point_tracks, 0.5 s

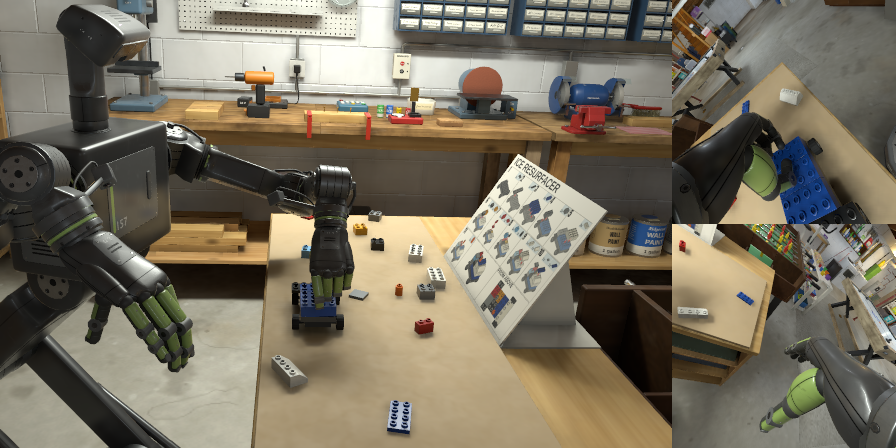R -229 138 708, -5 94 33, 97 12 -21, 96, tips 15 -12 123, 21 106 124, 4 106 125, -13 107 122, -28 104 102. L -29 145 1096, -5 93 36, -3 -36 93, 8, tips 18 -30 107, 18 -61 108, 7 -45 63, -10 -43 56, -22 -42 51. Base. Camera 563, 5 -94 -33
0: (130.9, 245.5, 0.668)
1: (93.1, 333.6, 0.720)
2: (183.3, 349.9, 0.696)
3: (0.015, -0.012, 0.123)
4: (0.021, 0.106, 0.124)
5: (0.004, 0.106, 0.125)
6: (-0.013, 0.107, 0.122)
7: (-0.028, 0.104, 0.102)
10: (321.4, 241.9, 1.053)
11: (318.7, 299.8, 1.109)
12: (318.8, 307.3, 1.083)
13: (0.018, -0.030, 0.107)
14: (0.018, -0.061, 0.108)
15: (0.007, -0.045, 0.063)
16: (-0.010, -0.043, 0.056)
17: (-0.022, -0.042, 0.051)
base: (0.000, 0.000, 0.000)

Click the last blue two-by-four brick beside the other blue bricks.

0: (130.9, 245.7, 0.668)
1: (93.2, 333.9, 0.720)
2: (183.4, 350.1, 0.696)
10: (321.6, 241.4, 1.053)
11: (318.9, 298.9, 1.110)
12: (319.1, 307.4, 1.080)
13: (0.018, -0.026, 0.107)
14: (0.018, -0.064, 0.108)
